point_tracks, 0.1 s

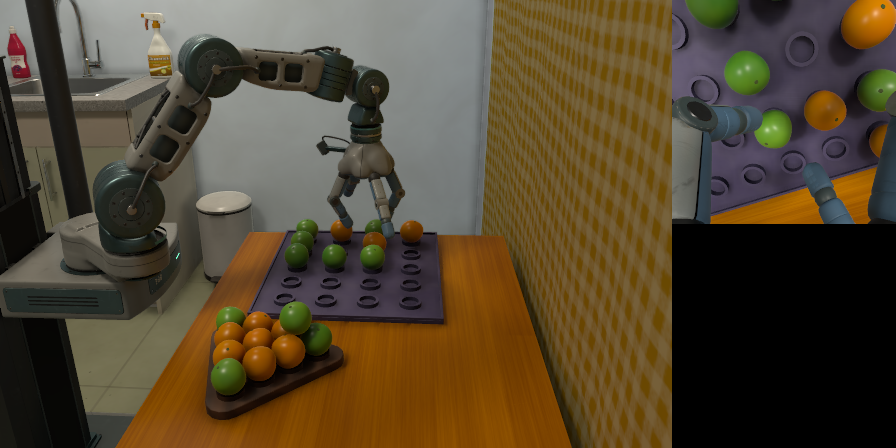R 62 -13 1278, 3 93 37, 96 -13 25, 58, tips 0 -39 157, 124 0 138, 0 39 158, -124 0 138. Base. Camera 580, -3 -93 -37
0: (365.3, 158.7, 1.233)
1: (347.4, 219.1, 1.268)
2: (384.3, 214.0, 1.288)
3: (0.000, -0.039, 0.157)
4: (0.124, 0.000, 0.138)
5: (0.000, 0.039, 0.158)
6: (-0.124, 0.000, 0.138)
base: (0.000, 0.000, 0.000)

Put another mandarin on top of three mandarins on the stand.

0: (371.0, 159.2, 1.271)
1: (353.8, 217.9, 1.306)
2: (389.5, 212.8, 1.326)
3: (0.000, -0.038, 0.157)
